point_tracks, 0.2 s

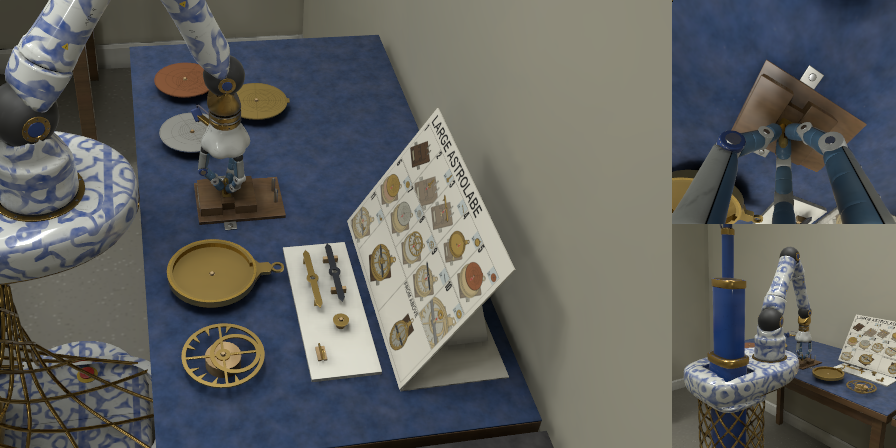R -215 -80 1885, -6 74 67, 98 -10 20, 6, tips 0 -12 146, 9 5 147, -9 5 147. Base. Camera 1266, 6 -74 -67
0: (224.5, 133.2, 1.805)
1: (219.1, 182.8, 1.883)
2: (232.1, 181.6, 1.888)
3: (0.000, -0.012, 0.146)
4: (0.009, 0.005, 0.147)
5: (-0.009, 0.005, 0.147)
base: (0.000, 0.000, 0.000)

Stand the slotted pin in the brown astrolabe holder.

0: (224.4, 133.2, 1.805)
1: (220.5, 182.7, 1.884)
2: (230.7, 181.7, 1.888)
3: (0.000, -0.009, 0.145)
4: (0.005, 0.003, 0.145)
5: (-0.006, 0.003, 0.145)
